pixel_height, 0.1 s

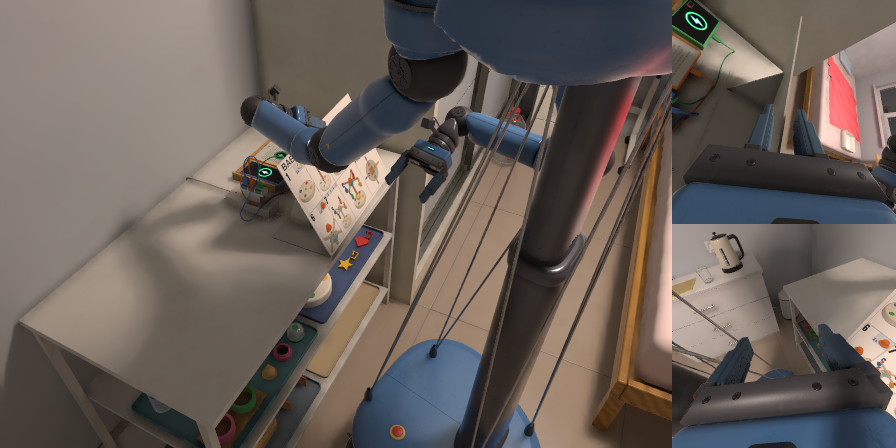R 161 789 1013, -63 41 -66, -73 0 69, 92. L -62 795 1291, 65 55 53, 75 -58 -32, 30. Base. Camera 1054, -1 67 75, 100 1 0

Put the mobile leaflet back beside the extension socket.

R406186265 L316127260500500500500 B500500500
